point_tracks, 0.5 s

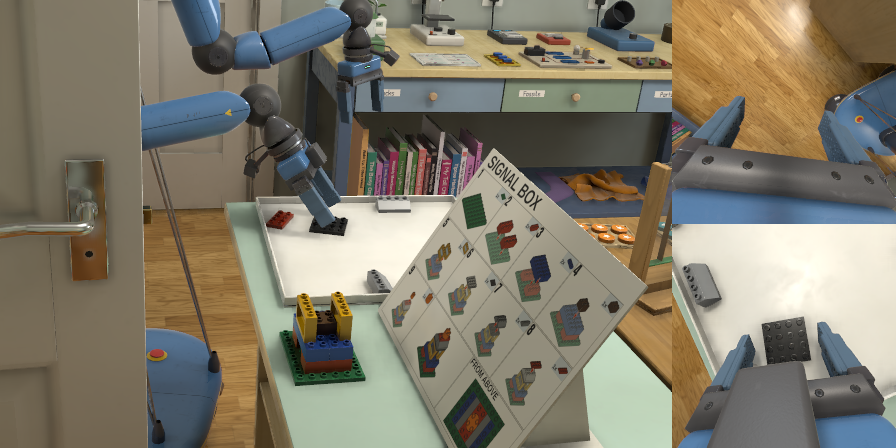R -13 -29 1610, 54 80 28, -12 40 -91, 82. L 60 -257 2040, 7 91 41, -70 34 -62, 94. Base. Camera 673, 7 -91 -41
0: (291.0, 152.8, 1.577)
1: (331.1, 196.6, 1.656)
2: (323.8, 218.2, 1.563)
10: (357.9, 59.1, 1.991)
11: (343.9, 117.2, 2.004)
12: (378.0, 104.4, 2.075)
base: (0.000, 0.000, 0.000)

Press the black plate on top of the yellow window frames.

0: (293.6, 161.0, 1.583)
1: (333.4, 204.3, 1.663)
2: (326.2, 226.3, 1.570)
